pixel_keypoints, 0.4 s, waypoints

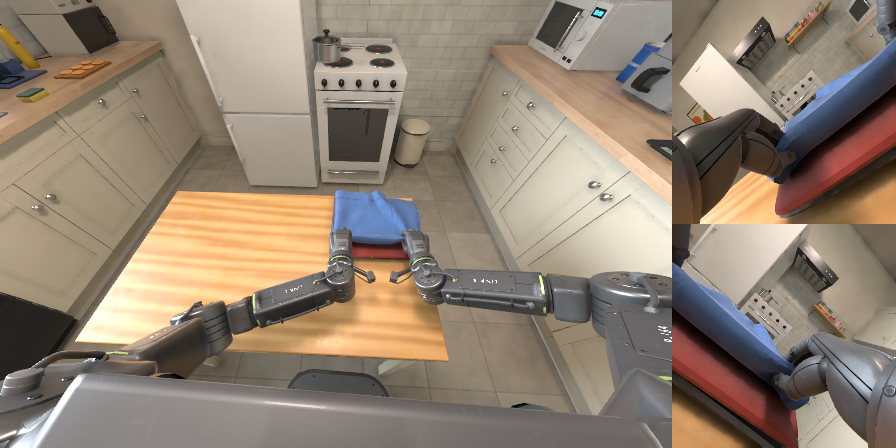R 215 54 701, 2 6 100, 2 -100 6, 1, tips 15 37 102, 18 53 106, 3 50 105, -11 46 103, -24 46 92. L 29 50 705, 2 5 100, -2 100 -5, 2, tips 15 -36 102, 19 -52 106, 6 -50 105, -11 -45 103, -23 -44 92. Base. Head 4 52. Camera 643, 0 -61 -79

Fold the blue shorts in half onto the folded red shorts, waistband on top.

R580528498567528498567523498t504535474i498474487m501487493r500498499l500500500 L509525498508526499508520498t504465475i497529486m498514493r502509496l500500500 B500500500 E499500
